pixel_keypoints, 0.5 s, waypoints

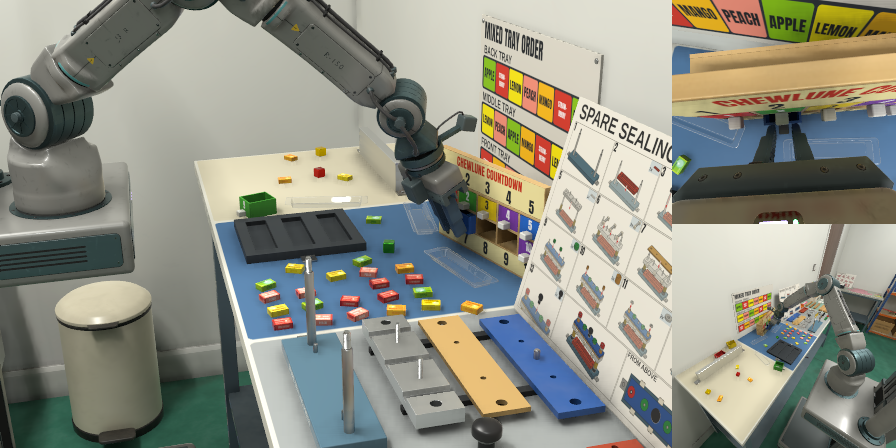R 186 2 1419, 40 77 50, 47 30 -83, 22. Base. Camera 558, -3 -93 -36

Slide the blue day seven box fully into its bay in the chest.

R596408505 B500500500
